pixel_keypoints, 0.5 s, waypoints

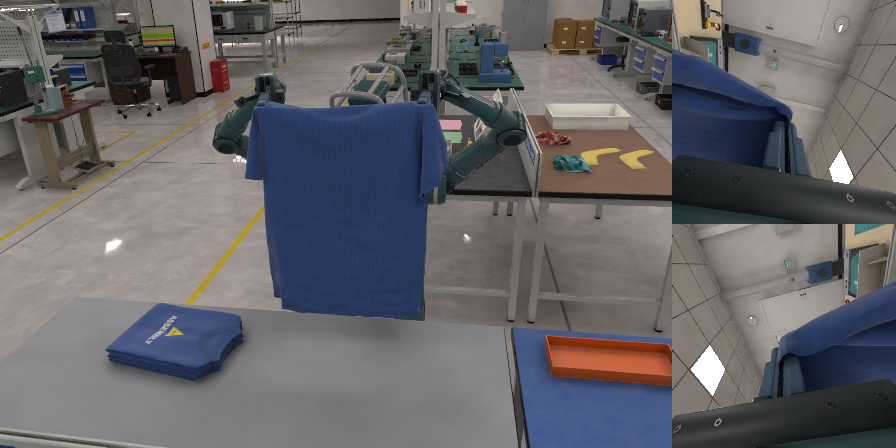R -182 -288 1409, -3 45 -89, 5 89 45, 3. L 201 -278 1336, -31 43 -85, -6 -90 -44, 2. Base. Camera 1875, -4 -91 -41

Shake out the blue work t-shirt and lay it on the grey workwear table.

R423254444415264441416274439 L593248442584257438584268436 B500500500
